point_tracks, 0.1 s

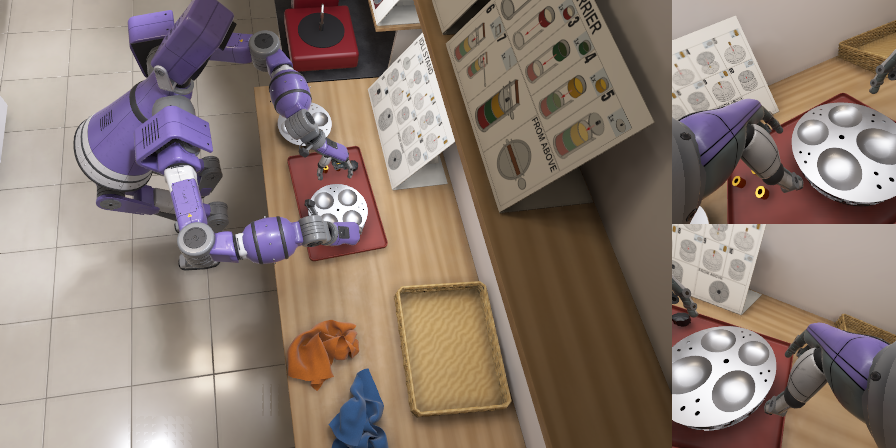R 20 30 1606, -10 17 98, 99 -7 12, 52, tips 15 1 125, 15 92 125, 6 44 74, -10 40 66. L -3 -150 1691, -3 67 74, -99 7 -11, 52, tips 15 -2 124, 15 -93 125, 6 -44 74, -10 -40 66. Base. Camera 1551, 7 -43 -90
0: (346.9, 226.5, 1.489)
1: (329.8, 234.0, 1.602)
2: (353.9, 232.3, 1.610)
3: (0.015, 0.001, 0.125)
4: (0.015, 0.092, 0.125)
5: (0.006, 0.044, 0.074)
6: (-0.010, 0.040, 0.066)
10: (335.5, 145.1, 1.602)
11: (322.8, 175.6, 1.687)
12: (345.5, 174.1, 1.695)
13: (0.015, -0.002, 0.124)
14: (0.015, -0.093, 0.125)
15: (0.006, -0.044, 0.074)
16: (-0.010, -0.040, 0.066)
base: (0.000, 0.000, 0.000)

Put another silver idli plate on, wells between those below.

0: (346.2, 228.1, 1.503)
1: (329.3, 235.4, 1.616)
2: (353.2, 233.8, 1.625)
5: (0.006, 0.044, 0.073)
6: (-0.010, 0.040, 0.065)
10: (335.6, 148.3, 1.615)
11: (322.9, 178.4, 1.700)
12: (345.6, 177.0, 1.708)
14: (0.015, -0.092, 0.126)
